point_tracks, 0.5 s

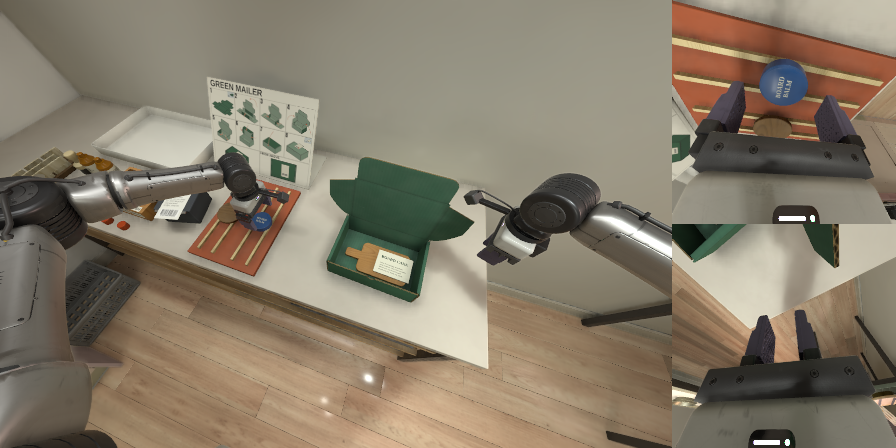R 343 60 494, 0 53 85, 63 -66 41, 28. L -240 -33 690, 0 53 85, -32 81 -50, 87. Base. Head 18 58. Camera 1471, 0 -53 -85
0: (531.2, 220.8, 0.392)
1: (486.9, 257.9, 0.484)
2: (494.2, 242.5, 0.503)
10: (243.4, 186.4, 0.588)
11: (248.1, 226.5, 0.663)
12: (265.1, 199.2, 0.717)
base: (0.000, 0.000, 0.000)
head: (0.315, 1.012)

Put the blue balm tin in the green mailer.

0: (531.5, 220.8, 0.391)
1: (487.0, 257.9, 0.483)
2: (494.3, 242.5, 0.503)
10: (248.7, 196.5, 0.623)
11: (252.6, 233.4, 0.698)
12: (268.5, 207.0, 0.752)
